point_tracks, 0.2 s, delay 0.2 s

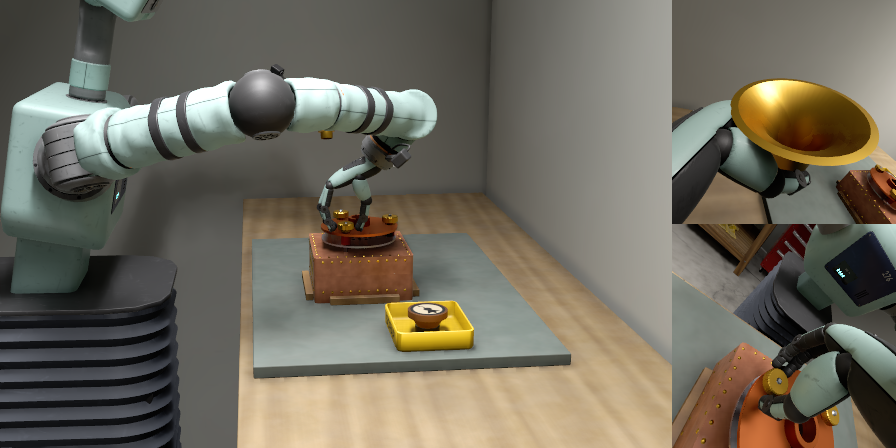R 16 0 1550, 0 96 26, -98 -5 18, 30, tips 12 18 104, 21 61 105, 5 61 105. L -20 -211 1979, 9 53 -84, -100 3 -8, 27, tips 13 -19 104, 19 -58 106, 5 -60 105. Base. Camera 1363, -1 -97 -25
0: (344.8, 150.0, 1.518)
1: (360.1, 223.9, 1.545)
2: (329.8, 222.5, 1.554)
3: (0.012, 0.018, 0.104)
4: (0.021, 0.061, 0.105)
5: (0.005, 0.061, 0.105)
10: (320.9, 96.3, 2.080)
11: (313.8, 121.1, 1.977)
12: (336.8, 120.5, 1.981)
13: (0.013, -0.019, 0.104)
14: (0.019, -0.058, 0.106)
15: (0.005, -0.060, 0.105)
base: (0.000, 0.000, 0.000)

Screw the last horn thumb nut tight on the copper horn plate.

0: (344.3, 149.5, 1.521)
1: (356.1, 219.9, 1.568)
2: (333.3, 225.5, 1.535)
3: (0.013, 0.018, 0.104)
4: (0.020, 0.061, 0.105)
5: (0.006, 0.061, 0.105)
10: (320.7, 96.0, 2.081)
11: (317.2, 120.8, 1.978)
12: (332.8, 120.4, 1.981)
13: (0.014, -0.031, 0.102)
14: (0.019, -0.052, 0.104)
15: (0.005, -0.053, 0.103)
